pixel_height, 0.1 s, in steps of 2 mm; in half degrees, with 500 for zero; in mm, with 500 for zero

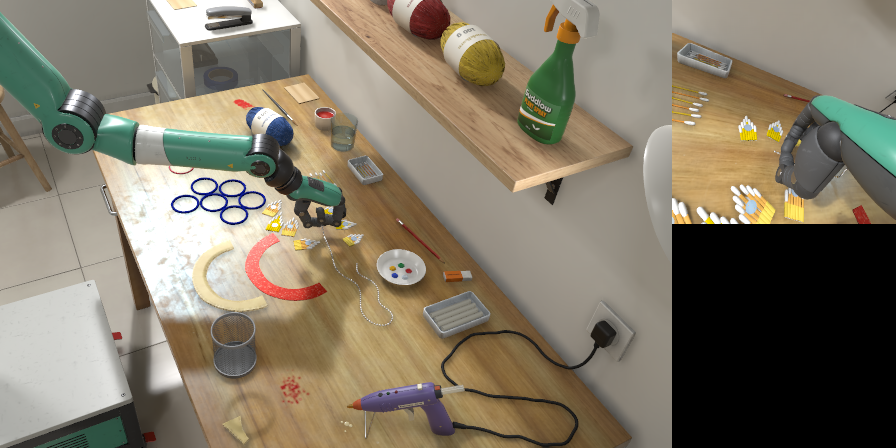R 32 1051 1151, 5 100 4, 100 -6 7, 0, tips 24 49 134, 28 65 136, 9 54 83. Camera 1823, 4 67 74, 100 -6 0

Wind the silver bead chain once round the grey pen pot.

R321222392500500500500t501508495i501492496m500500496
